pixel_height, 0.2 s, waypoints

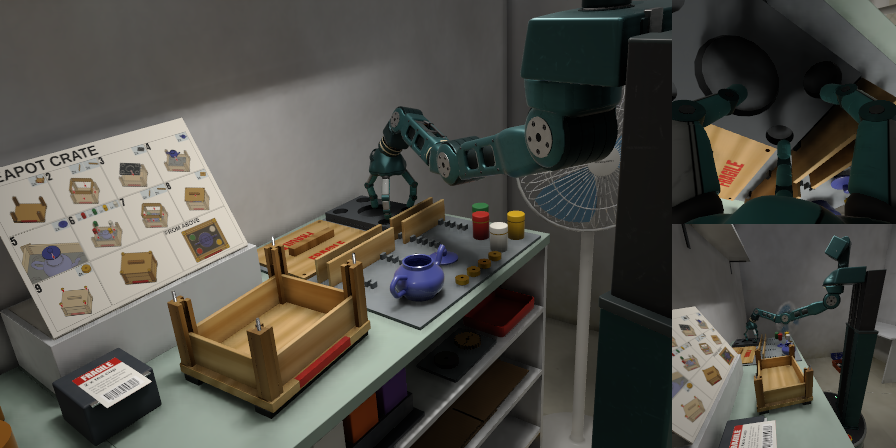R 84 565 1493, 0 100 0, 73 0 -68, 89, tips 0 -53 153, 46 26 153, -46 26 152. Base. Camera 619, -4 37 93, 99 11 0

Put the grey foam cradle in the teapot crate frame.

R390212034500500500501t500500500i500500500m500500500 B500500500
